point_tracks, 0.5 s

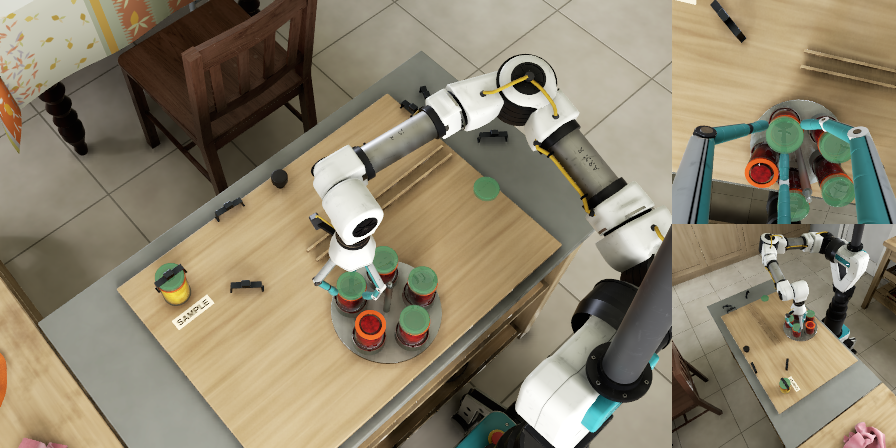R 29 119 1479, 0 48 88, 92 -34 19, 56, tips 0 -33 199, 30 18 199, -29 17 199. Base. Camera 1461, 0 -48 -88
0: (351.0, 256.6, 1.374)
1: (332.3, 290.7, 1.472)
2: (367.6, 276.8, 1.486)
3: (0.000, -0.033, 0.199)
4: (0.030, 0.018, 0.199)
5: (-0.029, 0.017, 0.199)
base: (0.000, 0.000, 0.000)

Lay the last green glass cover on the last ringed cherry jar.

0: (357.2, 237.2, 1.328)
1: (333.7, 275.3, 1.424)
2: (377.5, 258.2, 1.441)
3: (0.000, -0.042, 0.199)
4: (0.036, 0.021, 0.199)
5: (-0.035, 0.021, 0.199)
